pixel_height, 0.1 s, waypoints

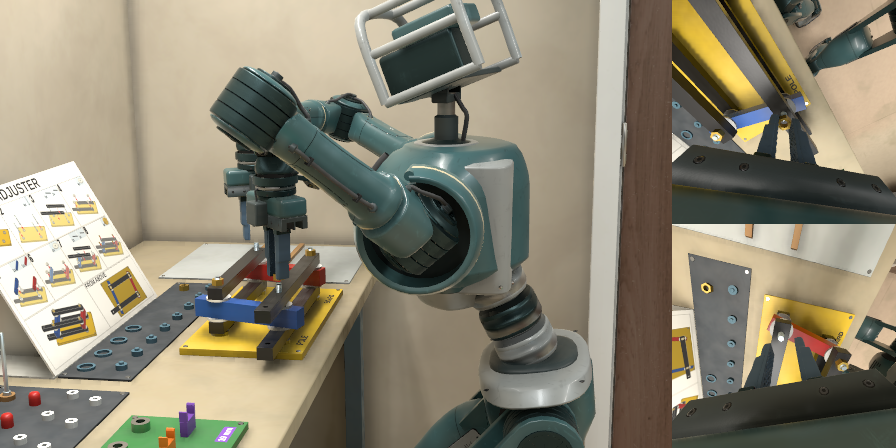R -154 384 1729, 1 100 0, 97 0 26, 30. L -99 383 1450, 0 100 0, 55 0 -84, 16. Base. Camera 516, 0 21 98, 100 2 0

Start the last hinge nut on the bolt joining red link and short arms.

R221241107500464501500 L277268133500500500491 B501500500
